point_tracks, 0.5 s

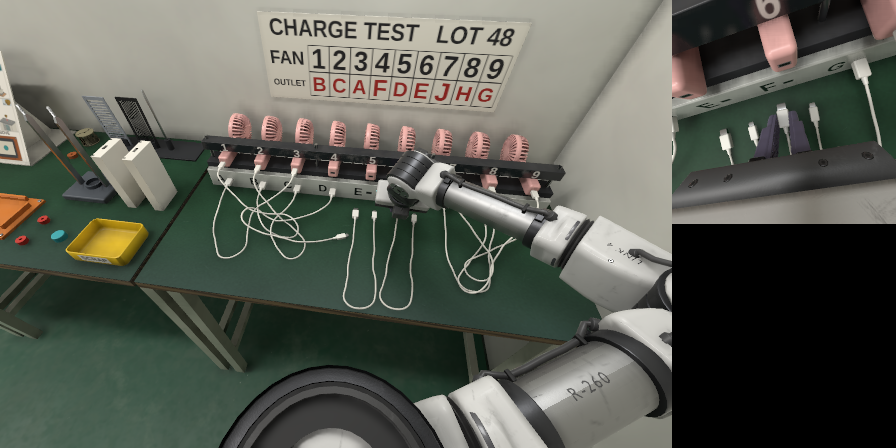R 152 -38 727, 10 20 97, 98 16 -14, 15. Base. Camera 1339, 0 -66 -75
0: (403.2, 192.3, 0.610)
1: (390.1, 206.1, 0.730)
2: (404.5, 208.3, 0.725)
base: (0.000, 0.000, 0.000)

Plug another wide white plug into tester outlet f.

0: (414.7, 188.5, 0.615)
1: (401.3, 203.0, 0.734)
2: (409.7, 203.9, 0.732)
